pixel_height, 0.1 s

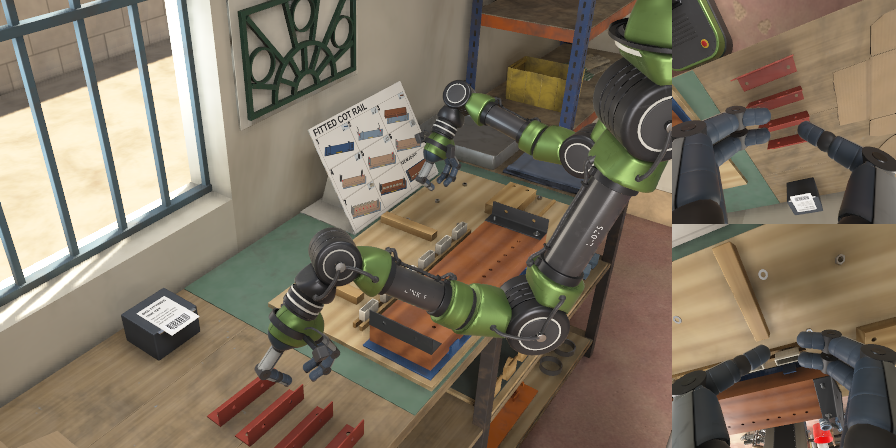R 243 900 1579, 2 100 1, 76 -2 65, 26, tips 0 -22 130, 12 21 131, -12 21 131. L -76 839 841, 0 100 0, -88 0 -47, 26, tips 0 22 129, 12 -21 130, -12 -21 130. Base. Camera 1033, -1 54 84, 100 2 0

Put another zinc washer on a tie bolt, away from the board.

R429184133501546501499t500500500i500500500m500500500 L299379195500500500501t500500500i500500500m500500500 B500500500
